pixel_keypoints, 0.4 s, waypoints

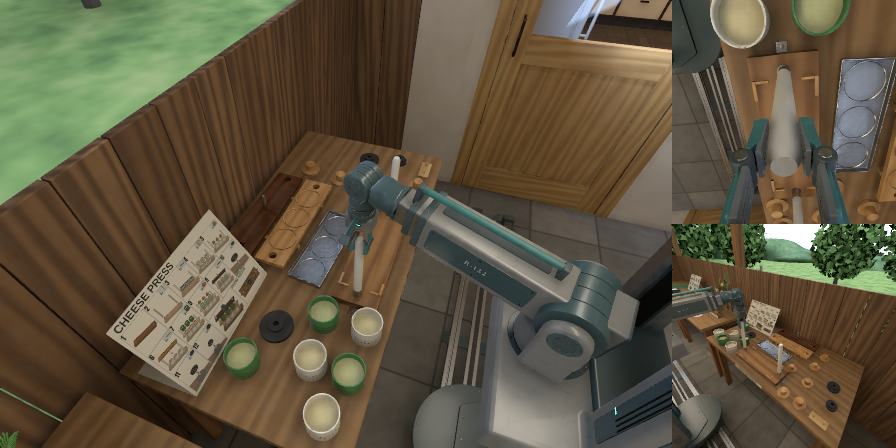R 64 60 991, 1 69 73, -91 -30 29, 25. Base. Camera 1030, -1 -68 -73

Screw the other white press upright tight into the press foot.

R524485499524536499522528500 B500500500
